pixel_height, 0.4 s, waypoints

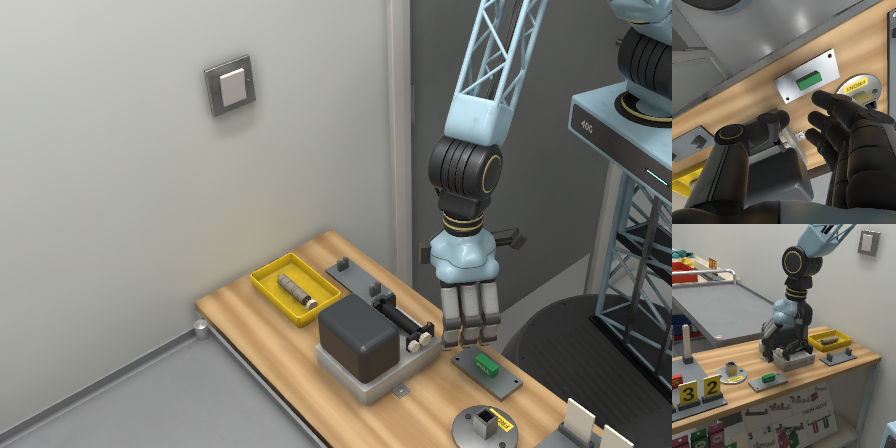R 139 884 891, -2 100 -8, 14 -8 -99, 25, tips 0 -4 172, 30 44 178, 0 44 179, -30 45 179. Camera 975, -4 61 79, 100 7 0

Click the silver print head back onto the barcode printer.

R486346066509441499499t500501499i500500500m500500500r500500500
